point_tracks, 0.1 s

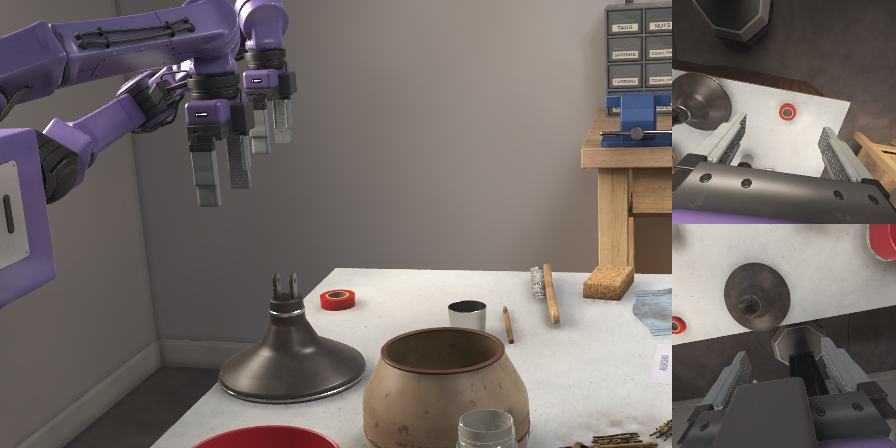R -148 -48 1360, 8 97 24, -30 25 -92, 94. L -107 -140 1713, 7 97 24, 30 -25 92, 94. Camera 1328, -7 -97 -24
0: (215.1, 98.3, 1.331)
1: (240.9, 178.6, 1.413)
2: (206.7, 197.3, 1.308)
10: (265.5, 68.7, 1.684)
11: (283.5, 134.3, 1.766)
12: (259.3, 146.2, 1.661)

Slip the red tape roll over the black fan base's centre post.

0: (193.7, 104.5, 1.283)
1: (221.5, 187.2, 1.365)
2: (184.5, 207.4, 1.260)
10: (284.4, 93.5, 1.694)
11: (301.6, 157.5, 1.775)
12: (278.6, 170.8, 1.671)
